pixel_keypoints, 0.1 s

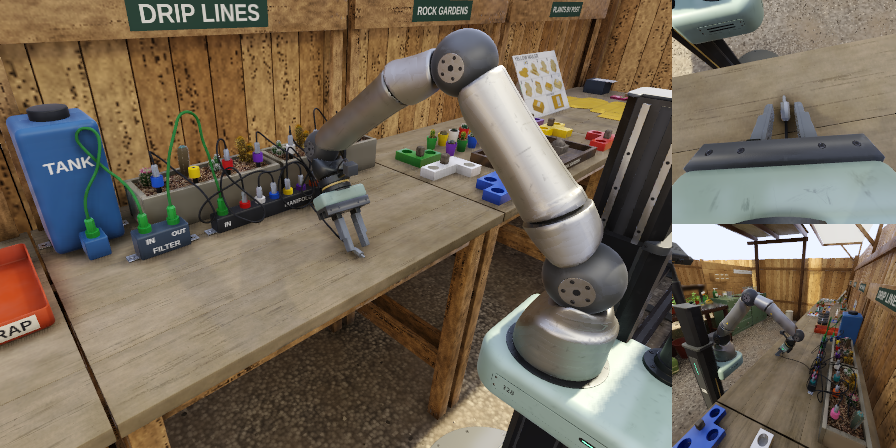R 45 42 903, 34 94 -7, -82 26 -51, 29. Camera 495, 2 -88 -48

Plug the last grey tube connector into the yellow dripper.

R501457505524532497516536513
